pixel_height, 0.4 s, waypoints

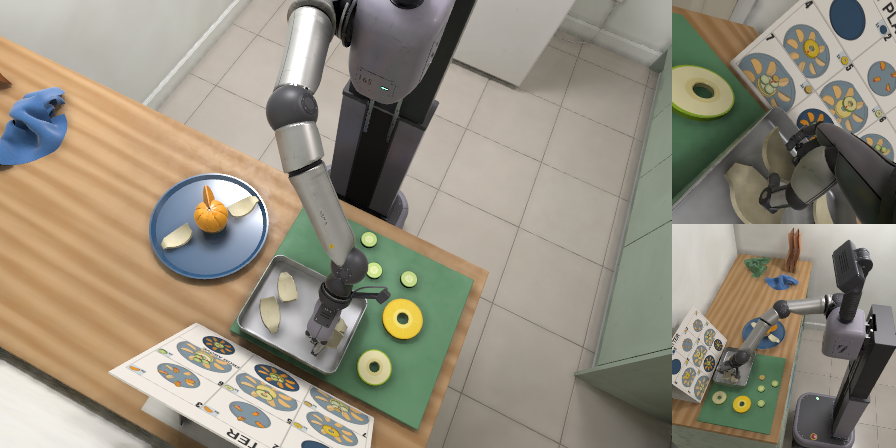R 67 978 200, 0 100 0, -46 0 -89, 22, tips 14 15 90, 14 63 91, 5 36 58, -8 34 51. Base. Camera 1016, 9 90 42, 100 -10 0

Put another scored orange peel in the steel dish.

R322336020500500500485t500503499i501496499m500500501r500500501 B500500500
